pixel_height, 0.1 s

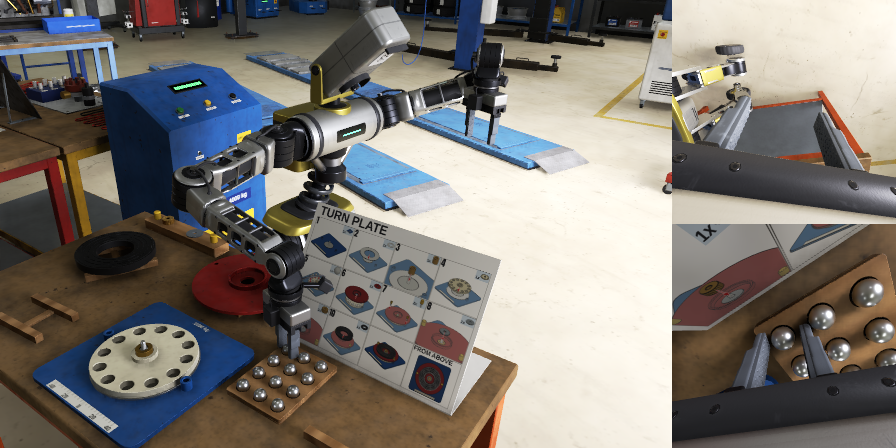R -91 769 954, 0 100 0, 58 0 -81, 34. L 389 476 1476, 0 100 0, 54 0 -84, 70. Base. Camera 793, 1 45 89, 100 -1 0

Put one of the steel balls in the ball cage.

R287346025500500500485 B500500500
